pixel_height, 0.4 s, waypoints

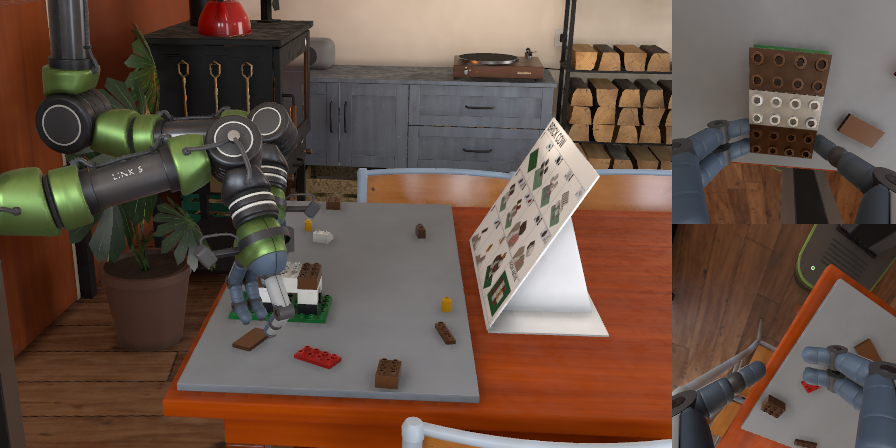R -97 492 1008, -1 100 0, -51 0 86, 34, tips 0 -26 130, 12 25 131, -12 25 130. L -107 535 1299, 2 100 4, -11 4 -99, 58, tips 0 36 136, 12 -39 138, -12 -39 138. Base. Camera 610, 0 33 95, 100 0 0

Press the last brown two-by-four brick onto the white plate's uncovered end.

R257325086500474500501t500500500i500500500m500500500 L270270082500500500510t500506509i500495509m500495509 B500500500
